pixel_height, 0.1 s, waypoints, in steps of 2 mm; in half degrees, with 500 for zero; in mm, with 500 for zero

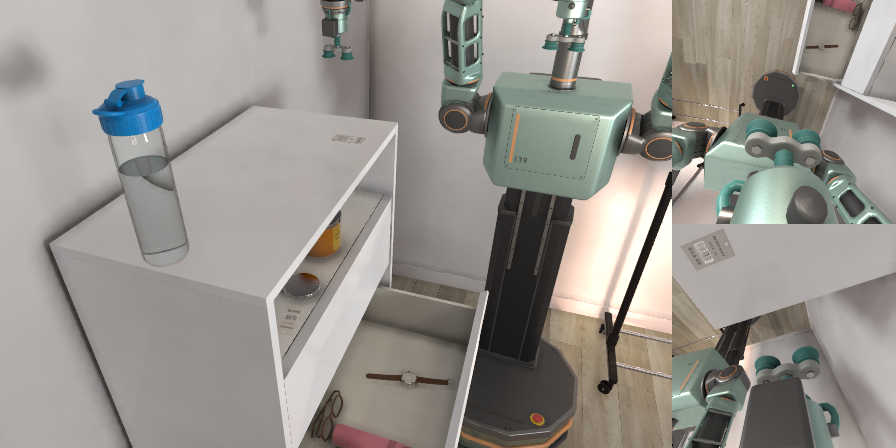R -4 318 1224, 1 100 9, -91 -2 41, 40. L 447 266 1037, 0 100 0, -91 0 41, 40. Camera 1794, -1 54 84, 100 3 0

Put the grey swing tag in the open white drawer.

R326073722510497505500 L562048764
